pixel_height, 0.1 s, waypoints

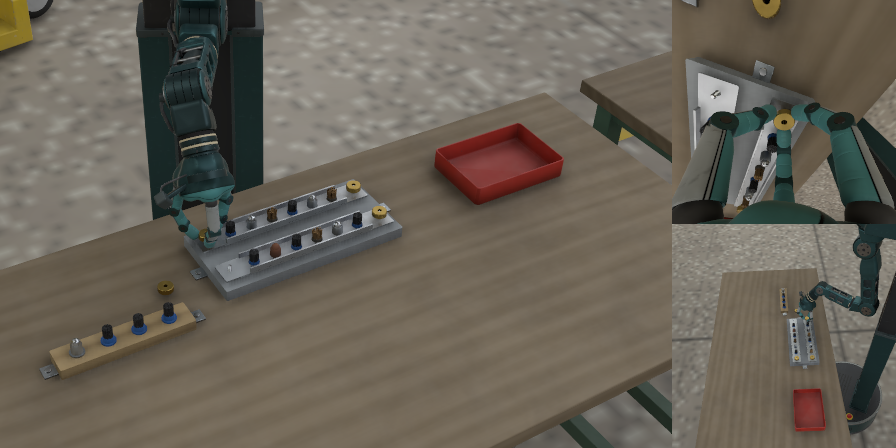R -172 1183 1440, 0 100 0, -38 0 93, 22, tips 0 -19 153, 16 9 152, -18 10 153. Base. Camera 1229, 2 63 78, 100 -4 0

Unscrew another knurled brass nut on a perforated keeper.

R205232046500477500484t500503499i496498498m504498498
